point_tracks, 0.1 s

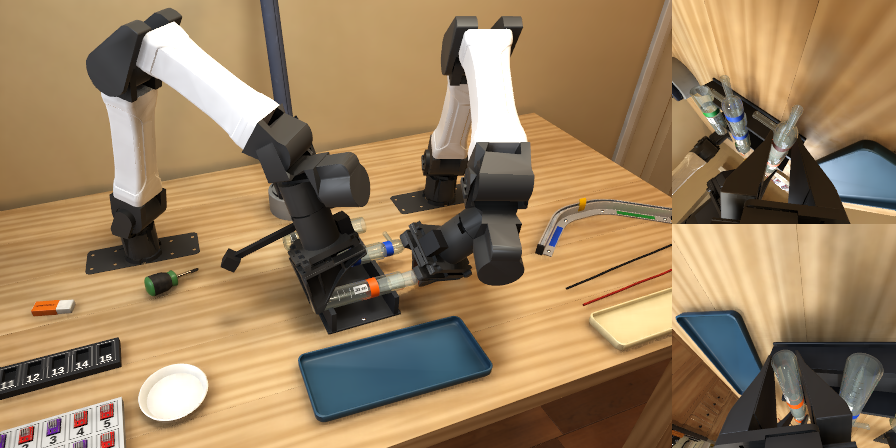R -33 118 806, 31 85 42, -34 -32 89, 30. L 139 82 856, -59 52 61, 32 85 -41, 25. Camera 617, -1 -81 -59
0: (285.6, 234.5, 0.756)
1: (318.7, 308.4, 0.784)
2: (308.7, 293.7, 0.828)
10: (477.5, 236.4, 0.782)
11: (426.6, 286.5, 0.847)
12: (415.8, 261.7, 0.865)

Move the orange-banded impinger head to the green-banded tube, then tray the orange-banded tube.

0: (284.6, 234.7, 0.755)
1: (316.7, 307.1, 0.788)
2: (308.8, 295.3, 0.824)
10: (487.5, 229.9, 0.791)
11: (436.7, 279.8, 0.855)
12: (427.9, 261.2, 0.870)
